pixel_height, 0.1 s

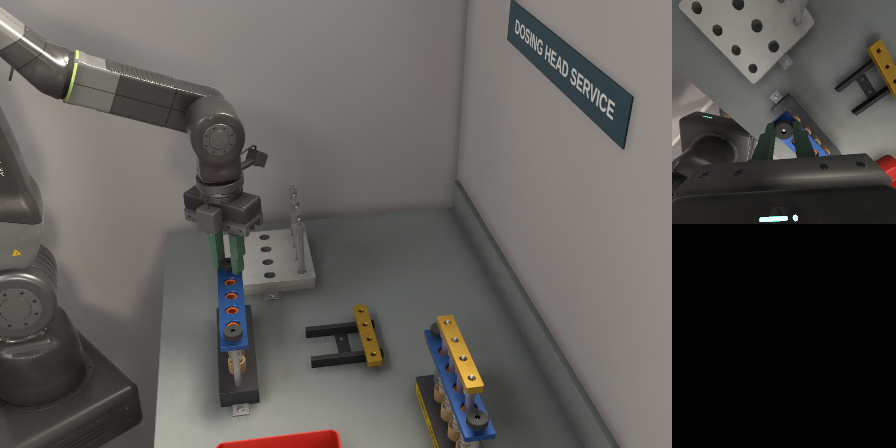R -180 686 1038, 0 100 0, 88 0 -48, 24. Camera 809, -1 51 86, 100 2 0

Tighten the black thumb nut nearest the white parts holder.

R228261122500508500476
